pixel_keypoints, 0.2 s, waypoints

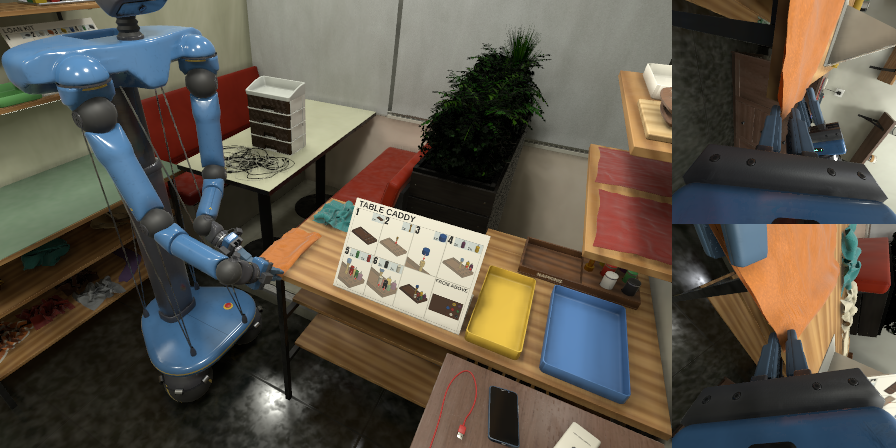R -198 171 1358, 52 14 84, 39 -91 -9, 12. L -296 141 1395, 78 61 -11, 39 -63 -67, 14. Base. Camera 915, 2 -83 -56

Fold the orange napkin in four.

R417571500441577499443568500 L390529504415557507414562501 B500500500
